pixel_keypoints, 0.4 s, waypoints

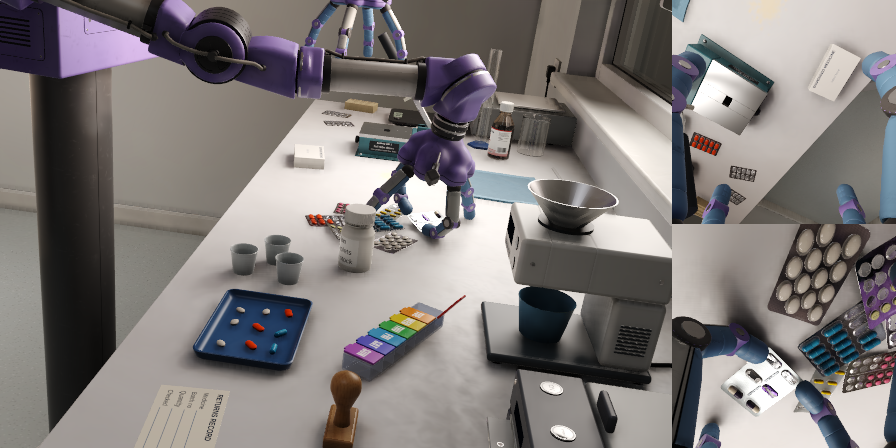R 143 -3 1332, -24 83 50, -50 -55 67, 45, tips 0 -34 164, 131 0 169, 0 31 163, -131 1 169. L 42 -374 1647, -9 93 36, -31 32 -90, 195, tips 0 110 179, 110 0 179, 0 -110 179, -110 0 179. Camera 478, 9 -93 -36

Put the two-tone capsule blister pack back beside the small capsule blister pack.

R598405499594516487561469509t500479514i515500489m500523515r485500489 L523166500
